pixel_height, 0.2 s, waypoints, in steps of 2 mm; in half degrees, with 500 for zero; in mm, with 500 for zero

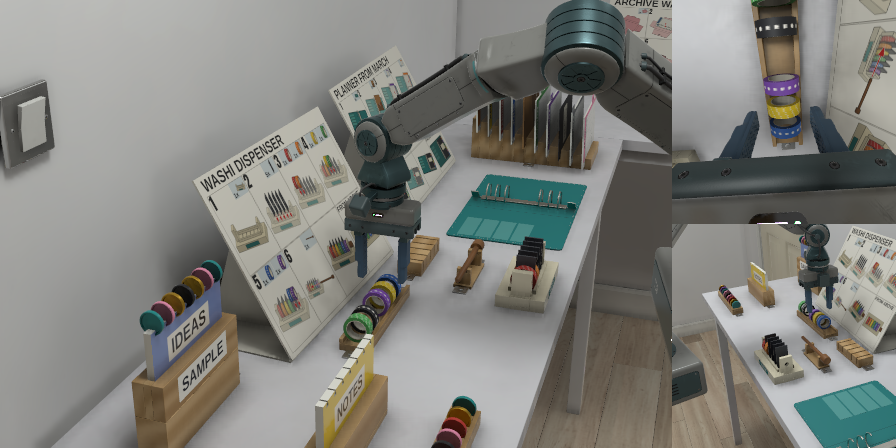R 68 662 1388, 0 100 0, -94 0 35, 56. Camera 1515, 0 38 92, 100 1 0

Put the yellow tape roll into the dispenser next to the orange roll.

R382276422
